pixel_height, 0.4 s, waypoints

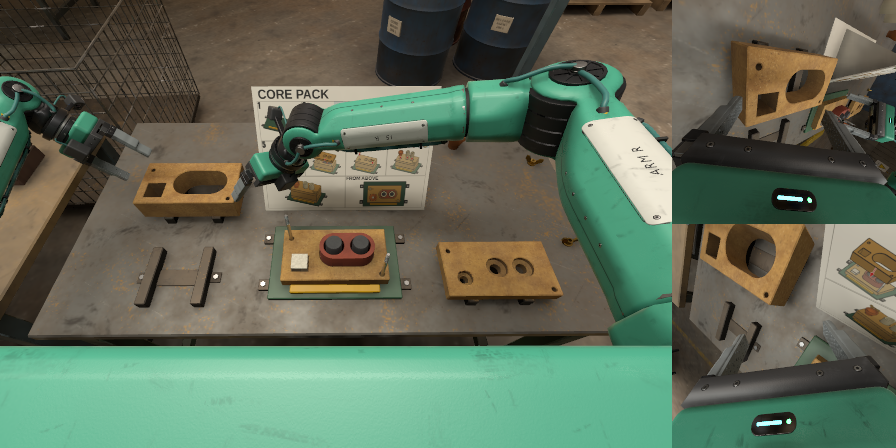R -166 527 429, -56 83 6, 68 42 60, 103. L -465 518 499, 65 76 1, 76 -65 1, 110. Base. Head 0 57. Camera 670, 0 84 54, 100 0 0

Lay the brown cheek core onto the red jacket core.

R235176147493530513505 L132162151500500501500 B500500500 E500500
